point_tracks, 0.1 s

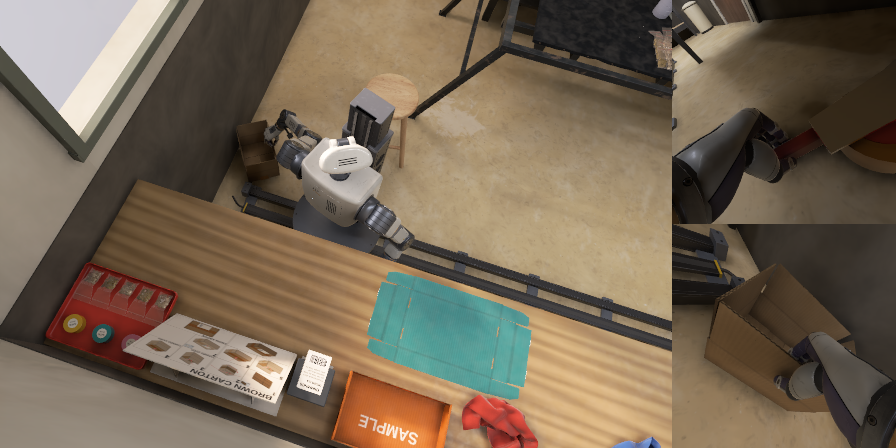R -364 -457 2434, -6 38 92, -94 28 -18, 0, tips 15 38 124, 21 52 125, 4 52 124, -13 50 122, -27 51 109. L 180 496 2210, -22 55 81, -77 -61 20, 16, tips 16 -28 124, 20 -58 126, 3 -59 125, -12 -58 121, -28 -58 110. Base. Camera 2241, 6 -38 -92
0: (270.0, 131.3, 2.324)
1: (273.3, 142.9, 2.436)
2: (269.9, 143.8, 2.433)
3: (0.015, 0.038, 0.124)
4: (0.021, 0.052, 0.125)
5: (0.004, 0.052, 0.124)
6: (-0.013, 0.050, 0.122)
7: (-0.027, 0.051, 0.109)
10: (376.5, 309.5, 2.113)
11: (366.8, 316.0, 2.213)
12: (372.2, 320.5, 2.206)
13: (0.016, -0.028, 0.124)
14: (0.020, -0.058, 0.126)
15: (0.003, -0.059, 0.125)
16: (-0.012, -0.058, 0.121)
17: (-0.028, -0.058, 0.110)
base: (0.000, 0.000, 0.000)

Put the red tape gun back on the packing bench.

0: (270.1, 131.0, 2.322)
1: (273.5, 142.7, 2.435)
2: (270.1, 143.5, 2.431)
3: (0.016, 0.053, 0.118)
4: (0.020, 0.042, 0.121)
5: (0.004, 0.050, 0.123)
6: (-0.012, 0.047, 0.120)
7: (-0.028, 0.051, 0.109)
10: (376.9, 308.8, 2.114)
11: (368.3, 316.3, 2.213)
12: (371.5, 318.9, 2.209)
13: (0.020, -0.071, 0.103)
14: (0.019, -0.034, 0.115)
15: (0.004, -0.049, 0.120)
16: (-0.012, -0.055, 0.119)
17: (-0.027, -0.054, 0.109)
